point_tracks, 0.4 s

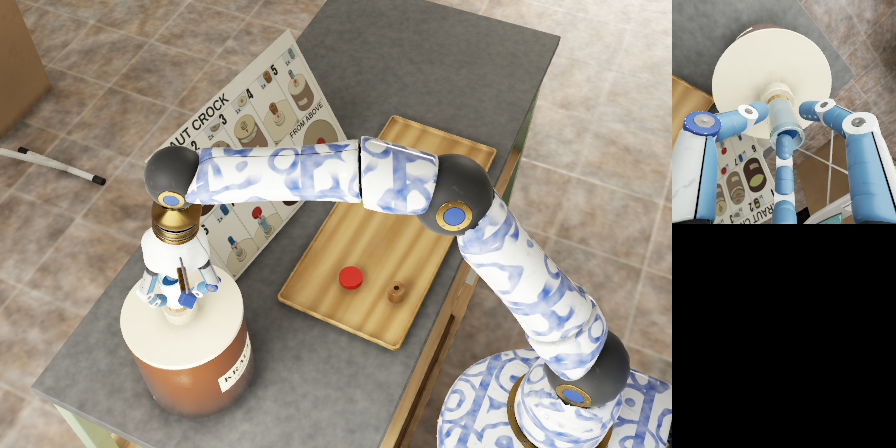R -232 92 1085, -17 59 79, -96 -29 1, 34, tips 0 -25 146, 22 12 147, -21 13 146. Base. Camera 2068, -2 -60 -80
0: (174.7, 239.4, 0.990)
1: (192.4, 292.0, 1.084)
2: (156.6, 281.2, 1.085)
3: (0.000, -0.025, 0.146)
4: (0.022, 0.012, 0.147)
5: (-0.021, 0.013, 0.146)
base: (0.000, 0.000, 0.000)

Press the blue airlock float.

0: (169.7, 240.8, 0.989)
1: (187.8, 293.4, 1.083)
2: (152.2, 282.7, 1.084)
5: (-0.022, 0.012, 0.147)
